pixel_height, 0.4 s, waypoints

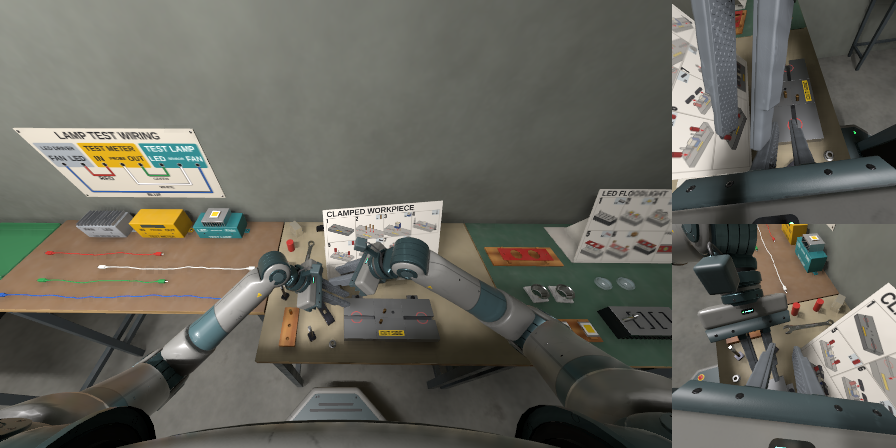R 5 593 326, -57 77 27, 43 0 90, 32. L 26 670 288, 68 73 2, 3 0 -100, 20. Base. Head 0 48. Camera 792, 0 75 67, 100 0 0

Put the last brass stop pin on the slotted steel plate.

R311296133502488503500 L310281143500490499500 B500500500
